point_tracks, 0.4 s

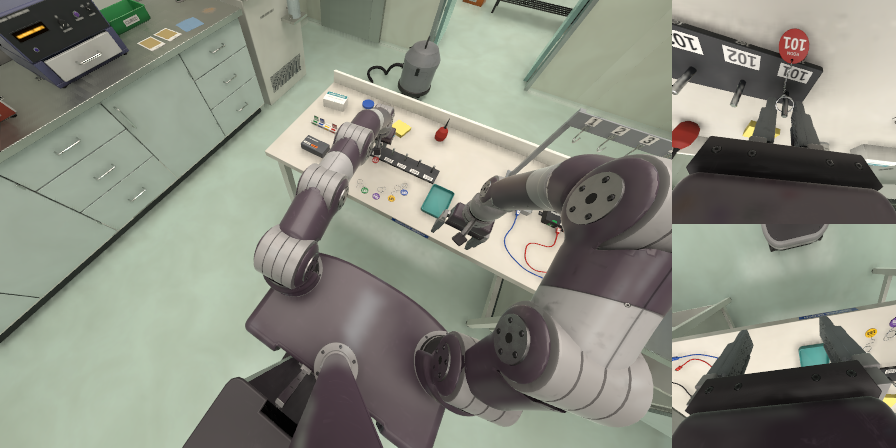R 345 35 667, 0 44 90, -85 -47 23, 94. L 197 -347 968, 18 7 98, -90 -39 19, 24. Camera 763, 0 -44 -90
0: (473.3, 216.0, 0.559)
1: (469.8, 244.2, 0.654)
2: (432.7, 225.6, 0.680)
10: (381.1, 129.4, 0.851)
11: (375.8, 141.0, 0.973)
12: (385.3, 144.3, 0.964)

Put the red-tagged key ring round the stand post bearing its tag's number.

0: (473.3, 216.0, 0.559)
1: (469.8, 244.3, 0.654)
2: (432.7, 225.6, 0.680)
10: (380.5, 132.0, 0.861)
11: (373.8, 142.4, 0.985)
12: (386.4, 146.8, 0.973)
